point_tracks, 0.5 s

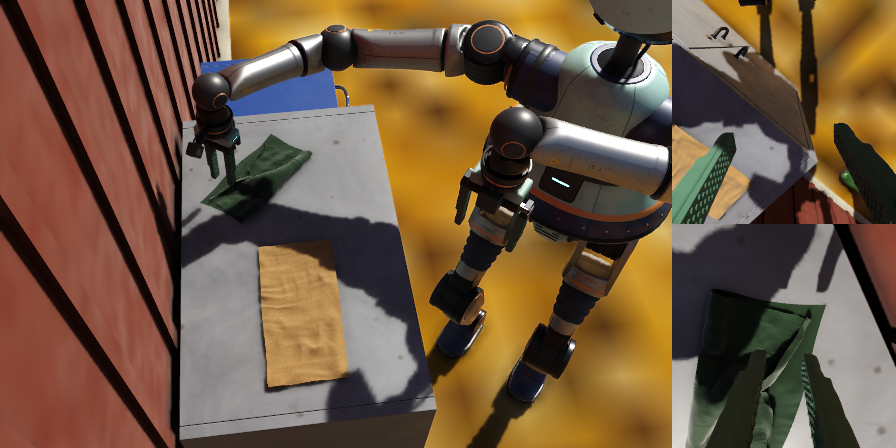R -234 -100 1425, -3 61 79, -89 -38 26, 29. L 238 10 1094, 0 57 82, 82 47 -33, 80. Camera 1178, 0 -57 -82
0: (216.1, 133.3, 1.331)
1: (232.2, 179.0, 1.419)
2: (212.3, 170.5, 1.432)
10: (499.0, 182.6, 0.996)
11: (512.8, 244.4, 1.078)
12: (457.0, 214.4, 1.111)

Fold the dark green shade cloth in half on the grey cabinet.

0: (221.3, 140.9, 1.376)
1: (228.8, 190.6, 1.452)
2: (212.4, 179.2, 1.470)
10: (498.9, 182.1, 0.996)
11: (512.8, 244.0, 1.078)
12: (457.0, 214.1, 1.111)
